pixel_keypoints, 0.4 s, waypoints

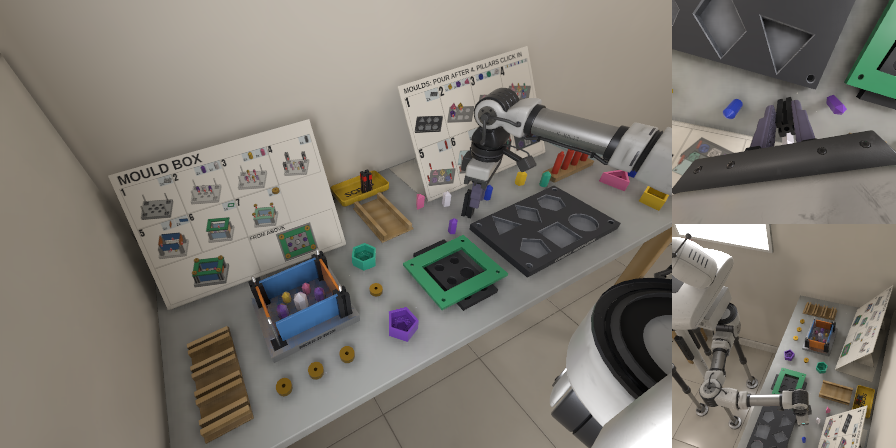R 337 -60 814, 11 73 67, -57 60 -56, 23. Base. Camera 597, -11 -73 -67

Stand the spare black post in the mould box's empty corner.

R654329388645405392641412407 B500500500
